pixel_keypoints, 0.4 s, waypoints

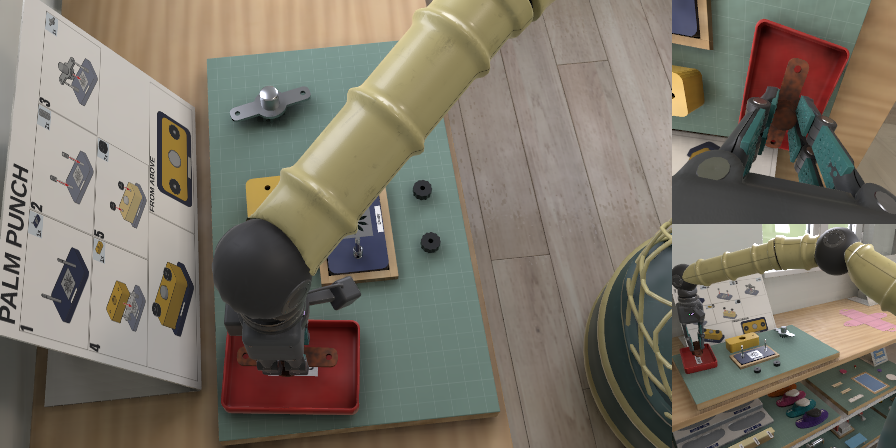R -57 142 898, 3 45 89, -2 89 -45, 23. Camera 964, -3 -45 -89

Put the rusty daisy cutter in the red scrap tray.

R441641524451671520450717523
